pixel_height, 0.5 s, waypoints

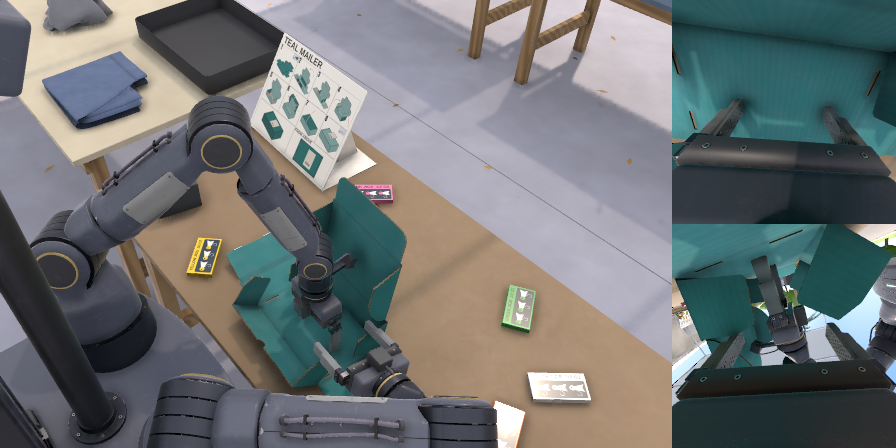R 16 998 681, -58 7 81, -80 -21 -56, 110. L -41 1083 768, 0 100 0, 60 0 -80, 107. Base. Camera 1098, 0 71 70, 100 0 0

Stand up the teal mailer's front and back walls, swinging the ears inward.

R335348085505499494499 L317329004500500499500 B500500500
